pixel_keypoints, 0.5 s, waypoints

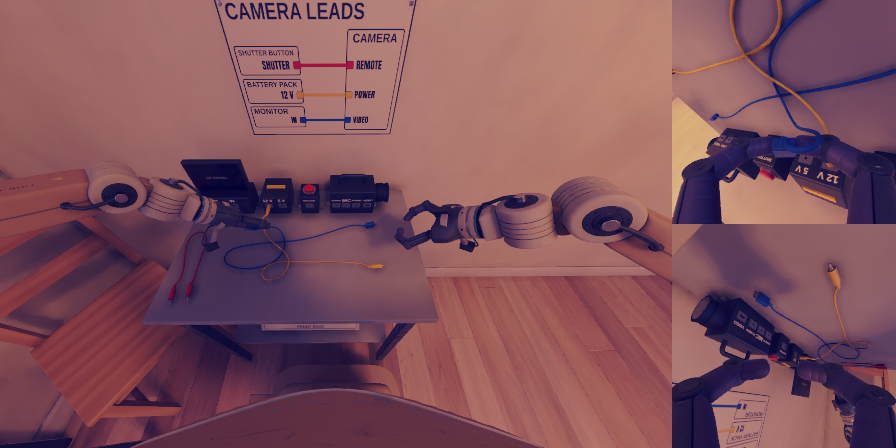R 155 1 536, -57 3 82, -54 74 -40, 24, tips 0 -21 130, 0 20 130. L -204 9 622, 54 24 81, -83 1 56, 15, tips 0 17 130, 0 -15 131. Base. Head 0 50. Camera 564, 0 -64 -77

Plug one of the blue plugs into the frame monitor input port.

R643497470601492497590501507i500500500 L372493581392494588398494619t500483488i500529480 B500500500
